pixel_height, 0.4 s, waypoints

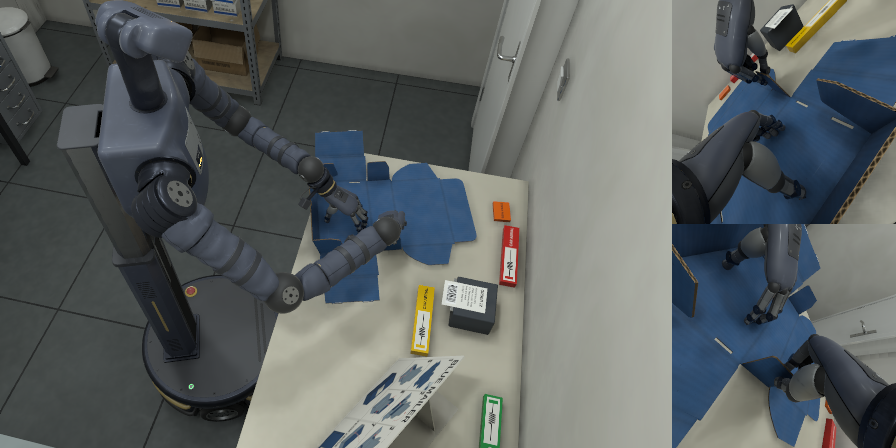R 179 1379 948, 34 94 3, -10 0 100, 0, tips 15 40 124, 17 51 125, 6 45 63, -11 43 56, -22 42 51. L 38 1421 1027, 2 100 -1, -94 2 34, 90, tips 15 7 124, 21 -99 126, 4 -97 125, -12 -100 122, -27 -98 106. Base. Camera 1437, 1 81 59, 100 -1 0

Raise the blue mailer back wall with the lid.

R393238056500500500500t504537479i509459472m500500500r500499500l500500500 L343227000501501502501t501497501i500500500m501495501r500499500l499499499
